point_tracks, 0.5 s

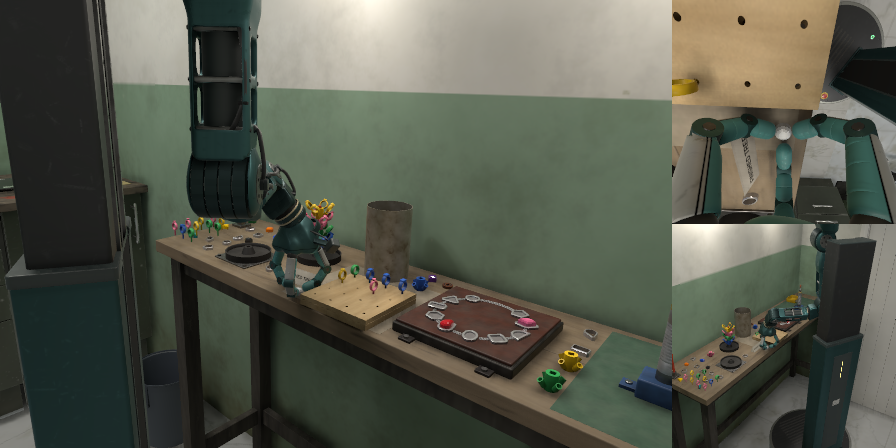R -80 139 991, -3 96 27, -93 7 -35, 22, tips 0 -20 137, 17 10 136, -16 9 136. Base. Camera 1254, 3 -96 -27
0: (296.2, 234.8, 0.959)
1: (305.6, 290.2, 0.999)
2: (285.7, 292.7, 0.984)
3: (0.000, -0.020, 0.137)
4: (0.017, 0.010, 0.136)
5: (-0.016, 0.009, 0.136)
base: (0.000, 0.000, 0.000)

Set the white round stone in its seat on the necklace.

0: (296.1, 237.8, 0.961)
1: (304.9, 293.2, 1.000)
2: (286.4, 295.5, 0.987)
3: (0.000, -0.016, 0.136)
4: (0.015, 0.009, 0.136)
5: (-0.014, 0.008, 0.136)
